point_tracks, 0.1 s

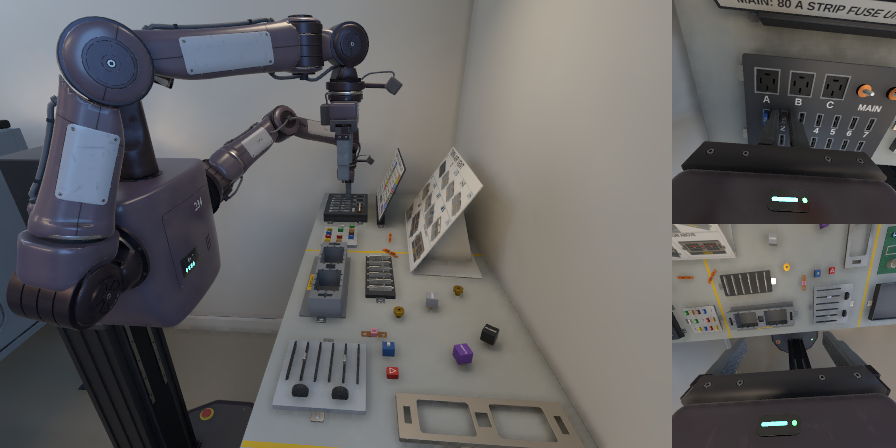R 19 -117 666, 2 90 43, -9 43 -90, 110. L 52 -117 1384, 2 90 45, -9 45 -89, 14. Base. Camera 536, -2 -90 -43
0: (344.4, 99.2, 0.615)
1: (346.5, 155.5, 0.725)
2: (342.3, 173.4, 0.608)
10: (347.4, 166.1, 1.331)
11: (347.4, 196.1, 1.369)
12: (347.8, 193.0, 1.400)
base: (0.000, 0.000, 0.000)

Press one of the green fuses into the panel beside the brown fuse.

0: (344.3, 99.3, 0.616)
1: (346.5, 155.6, 0.725)
2: (342.2, 173.5, 0.608)
10: (347.3, 166.1, 1.331)
11: (347.4, 196.0, 1.369)
12: (347.8, 192.9, 1.400)
